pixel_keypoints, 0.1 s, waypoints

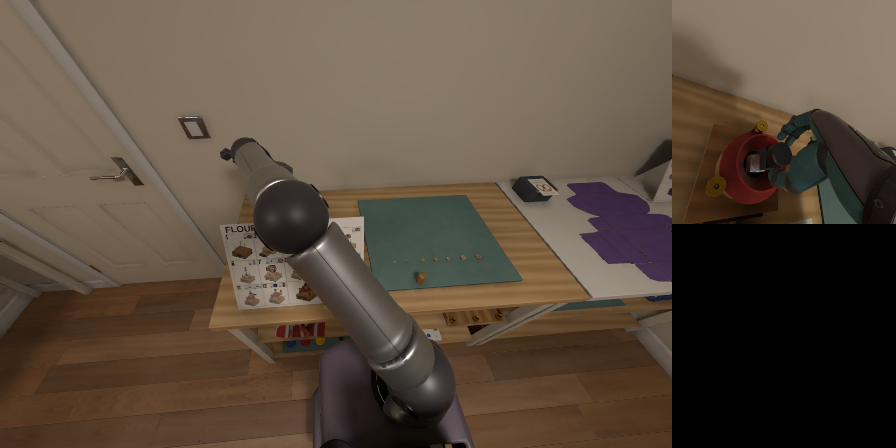R -201 -126 793, 0 66 75, 32 -71 62, 44, tips 15 17 124, 24 76 126, 7 76 126, -10 42 59, -22 40 54. Base. Camera 758, 0 -65 -76

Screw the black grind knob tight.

R435401499445455497440437502t500499500i499500500m500501500r500499504l501499503 B500500500
